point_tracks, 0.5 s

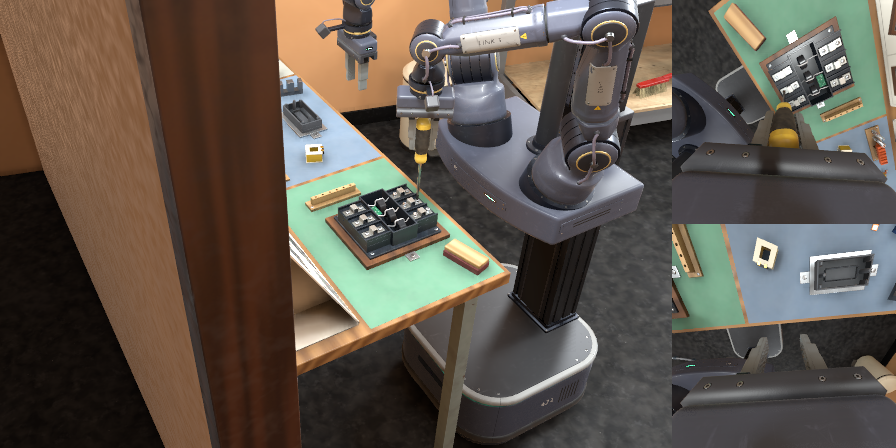R 49 -348 1796, 1 77 64, -48 -56 67, 45. L 176 -167 1526, 1 77 64, -100 -4 6, 29. Base. Camera 1915, 0 -77 -64
0: (356.0, 32.5, 1.719)
1: (362.3, 84.7, 1.774)
2: (348.7, 73.1, 1.818)
10: (424.9, 90.3, 1.449)
11: (408.9, 141.4, 1.527)
12: (432.8, 142.2, 1.525)
base: (0.000, 0.000, 0.000)

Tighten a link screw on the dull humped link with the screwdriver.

0: (356.1, 32.4, 1.718)
1: (362.4, 84.6, 1.773)
2: (348.8, 73.0, 1.817)
10: (425.8, 91.7, 1.450)
11: (419.2, 140.8, 1.534)
12: (424.2, 145.7, 1.520)
